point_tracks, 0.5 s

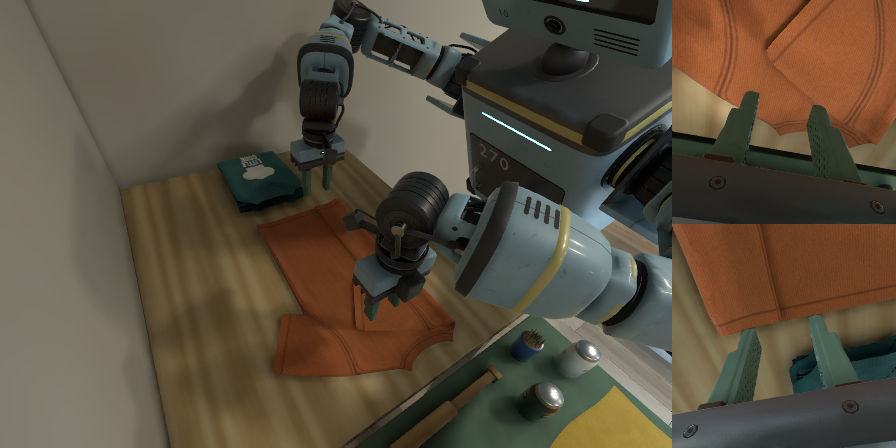R -46 -88 736, -7 72 69, -85 31 -42, 40. L 77 133 509, -7 72 69, 85 -32 42, 40. Base. Camera 536, 8 -73 -68
0: (317.4, 140.3, 0.654)
1: (326.6, 182.8, 0.749)
2: (304.5, 189.4, 0.724)
10: (396.6, 256.6, 0.427)
11: (395.7, 296.1, 0.522)
12: (367.1, 312.0, 0.496)
base: (0.000, 0.000, 0.000)

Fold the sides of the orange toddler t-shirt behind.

0: (299.7, 155.8, 0.652)
1: (311.0, 196.6, 0.747)
2: (288.3, 203.6, 0.721)
10: (342.0, 277.5, 0.425)
11: (350.5, 313.7, 0.520)
12: (319.5, 330.4, 0.494)
